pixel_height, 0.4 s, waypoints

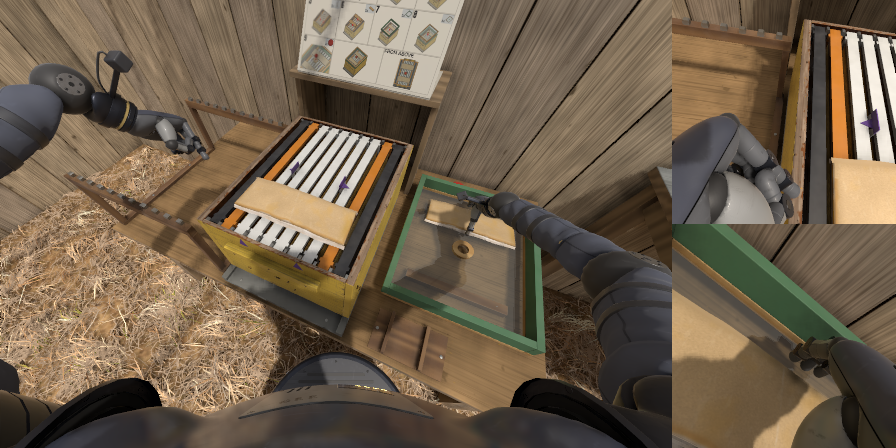R 478 692 519, -1 100 -1, 40 1 92, 96, tips 15 -21 118, 21 115 119, 4 115 121, -13 115 117, -28 112 97. L -310 363 456, 59 76 -27, -4 -30 -95, 0, tips 21 -44 80, 18 -48 125, 6 -43 75, -10 -40 66, -22 -39 60. Base. Head 0 54. Camera 723, 0 81 58, 100 0 0

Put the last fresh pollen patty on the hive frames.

R467219022500500500500t500500500i500500500m500500500r500500500l500500500 L202155360t500500500i500500500m500500500r500500500l501500501 B500500500
